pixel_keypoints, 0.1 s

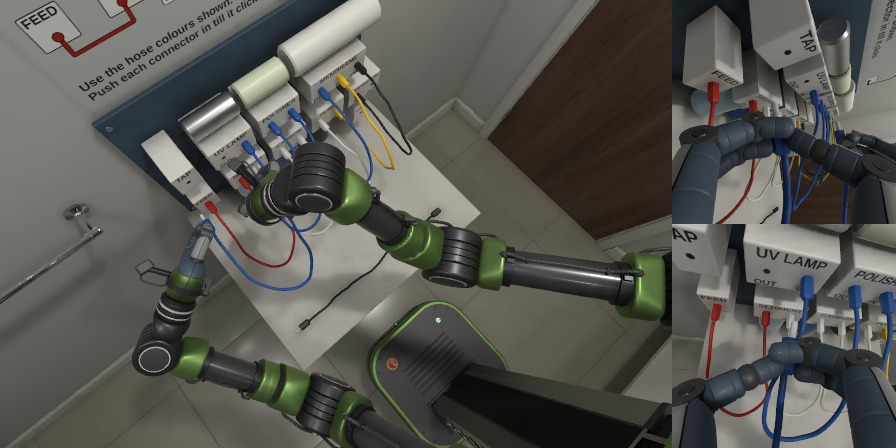R -143 -79 691, -32 -32 89, 65 -76 -4, 0, tips 0 -8 128, 12 -2 126, -12 14 131. L -249 2 703, 14 -85 50, 50 -38 -78, 0, tips 0 9 130, 12 -1 128, -12 -15 131. Base. Camera 991, 2 -29 -96

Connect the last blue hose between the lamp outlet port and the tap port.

R409442521401433520407420520t500512493i500495496m500479485 L344556515369469505368473500t500495498i500500500m500512493 B500500500
